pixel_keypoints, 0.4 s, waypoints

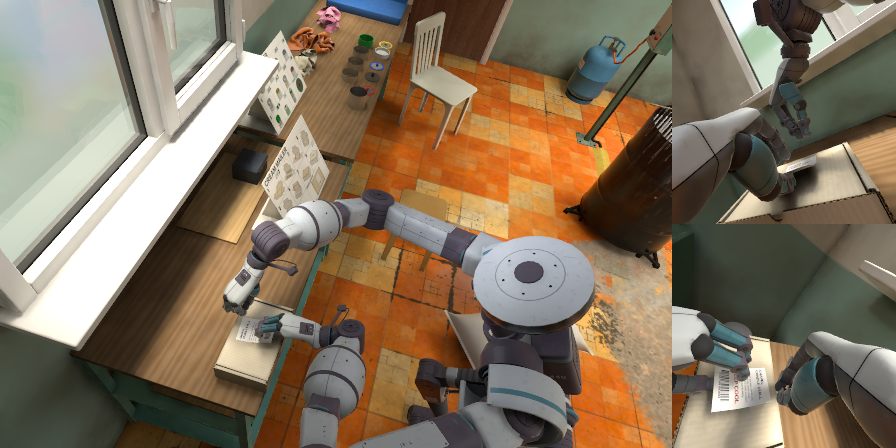R -277 250 1286, -14 62 77, -71 48 -51, 0, tips 20 50 153, 30 64 155, 6 63 154. L -201 320 1281, -77 30 56, 63 46 62, 25, tips 22 -35 153, 30 -81 155, 6 -81 154. Base. Camera 1328, 13 -63 -77

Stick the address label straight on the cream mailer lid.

R412590524416615524408624520t501501499i500498499m500500500 L461648500436661497427656503t500495500i500508500m500505500 B500500500
